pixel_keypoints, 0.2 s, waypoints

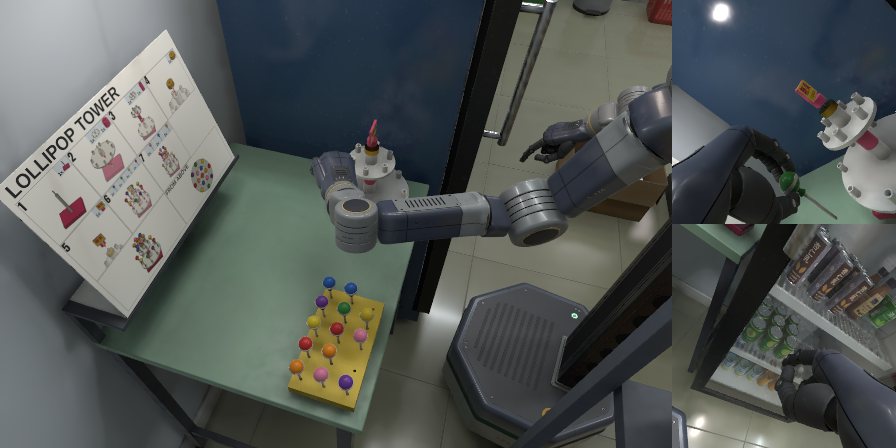R 549 -156 1201, 2 63 78, -87 -37 32, 0, tips 33 78 95, 29 110 122, 6 40 64, -10 37 59, -22 38 55. L -9 -84 929, -25 13 96, 1 99 -13, 17, tips 15 -30 124, 24 -64 125, 6 -61 125, -10 -43 56, -22 -42 51. Base. Camera 1652, -1 -63 -78

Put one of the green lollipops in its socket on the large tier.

R727354500t500500500i499499500m500500500r500500500l500500500 L507388549496416547497401544t502485496i499508497m500506498r500500500l501501501 B500500500
